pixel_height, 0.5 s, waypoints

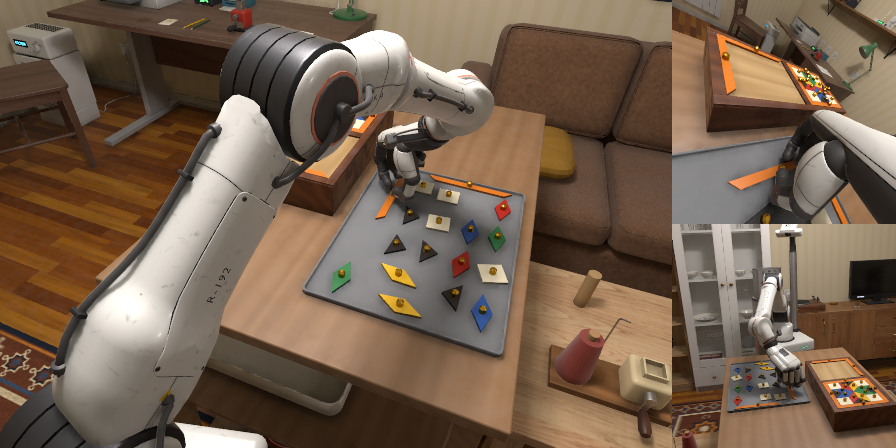R 137 561 798, 0 100 0, -38 0 92, 5, tips 24 47 155, 25 86 157, 9 61 105, -14 57 94, -30 55 84. Base. Camera 578, 2 63 77, 100 -3 0

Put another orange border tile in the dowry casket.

R392192013500500500495t501506500i501491500m500500500r500500500l500500500 B500500500
